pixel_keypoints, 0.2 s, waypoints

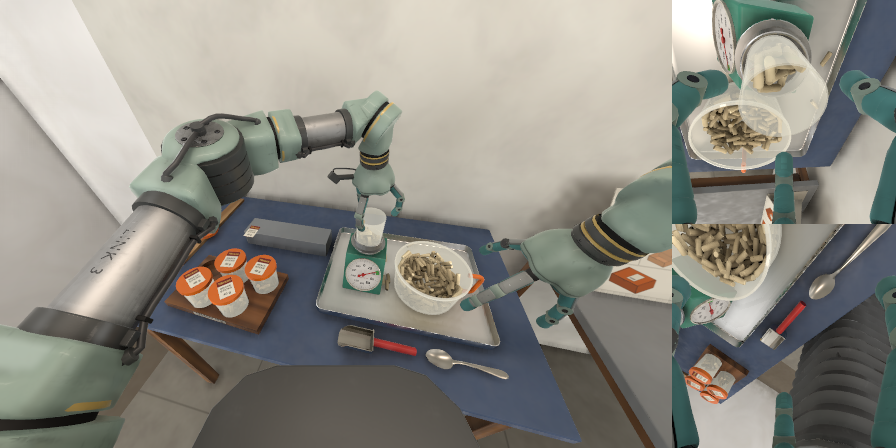R 290 116 397, -22 59 78, -13 77 -62, 142, tips 0 -83 146, 71 41 147, -71 41 146. L 95 -31 583, 10 66 75, -45 -64 62, 96, tips 0 56 147, 49 -28 147, -48 -28 147. Base. Head 0 40. Camera 1368, 0 -76 -65

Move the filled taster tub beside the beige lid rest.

R731548501t500500500i500500500m500500500 L535444545522475539547518537t500500500i500500500m500500500 B500500500 E500500
